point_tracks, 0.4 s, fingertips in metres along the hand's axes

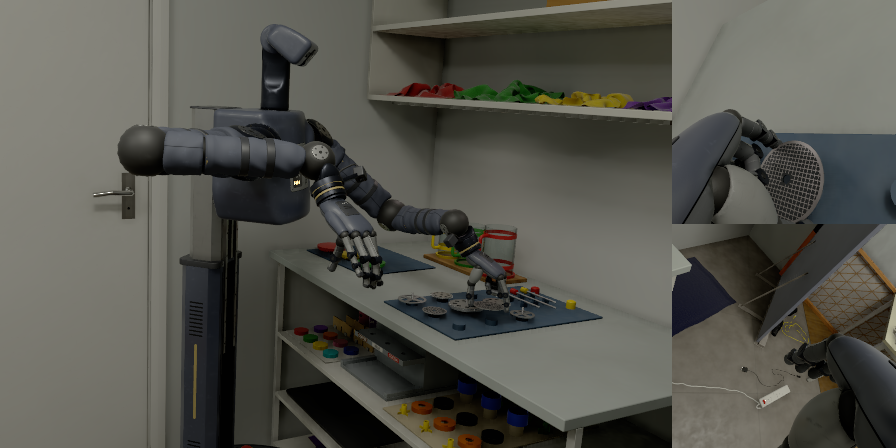R 33 90 1290, -6 98 19, 68 18 -71, 96, tips 15 -12 123, 21 106 124, 4 106 125, -13 107 122, -28 104 102. L 383 204 1782, -5 98 19, -91 -12 39, 47, tips 15 -8 124, 15 -97 125, 6 -44 71, -10 -40 63, -21 -39 57. Base. Camera 565, 5 -98 -19
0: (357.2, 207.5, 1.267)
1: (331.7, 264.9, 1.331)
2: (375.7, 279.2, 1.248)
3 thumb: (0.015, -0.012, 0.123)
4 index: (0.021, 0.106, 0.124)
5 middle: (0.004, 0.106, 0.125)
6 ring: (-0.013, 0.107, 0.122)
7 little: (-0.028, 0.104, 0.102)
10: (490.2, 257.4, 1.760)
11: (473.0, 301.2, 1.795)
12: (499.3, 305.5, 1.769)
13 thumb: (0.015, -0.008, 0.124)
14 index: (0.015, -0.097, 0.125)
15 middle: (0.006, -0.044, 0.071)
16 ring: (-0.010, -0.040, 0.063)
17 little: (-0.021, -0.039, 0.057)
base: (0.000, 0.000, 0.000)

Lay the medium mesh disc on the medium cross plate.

0: (357.1, 207.0, 1.268)
1: (331.6, 264.4, 1.332)
2: (375.6, 278.6, 1.249)
10: (468.9, 246.3, 1.792)
11: (457.1, 289.1, 1.833)
12: (472.6, 294.1, 1.794)
13 thumb: (0.015, -0.011, 0.124)
14 index: (0.015, -0.093, 0.126)
16 ring: (-0.010, -0.041, 0.063)
17 little: (-0.021, -0.039, 0.058)
